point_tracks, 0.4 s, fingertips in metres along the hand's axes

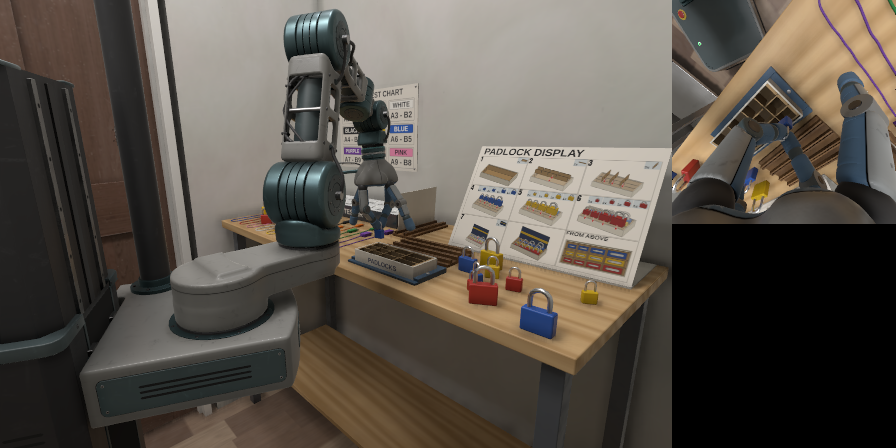R 109 -4 965, 10 98 17, 77 -18 61, 0, tips 0 -7 156, 98 0 156, 0 6 157, -101 0 155. Base. Camera 1146, -4 -97 -24
0: (374.2, 174.1, 0.945)
1: (375.3, 222.3, 0.959)
2: (380.9, 220.9, 0.971)
3 thumb: (0.000, -0.007, 0.156)
4 index: (0.098, 0.000, 0.156)
5 middle: (0.000, 0.006, 0.157)
6 ring: (-0.101, 0.000, 0.155)
base: (0.000, 0.000, 0.000)

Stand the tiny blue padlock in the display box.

0: (374.5, 179.0, 0.947)
1: (375.1, 227.0, 0.962)
2: (380.7, 225.6, 0.974)
3 thumb: (0.000, 0.000, 0.151)
5 middle: (0.000, -0.008, 0.148)
6 ring: (-0.100, 0.000, 0.155)
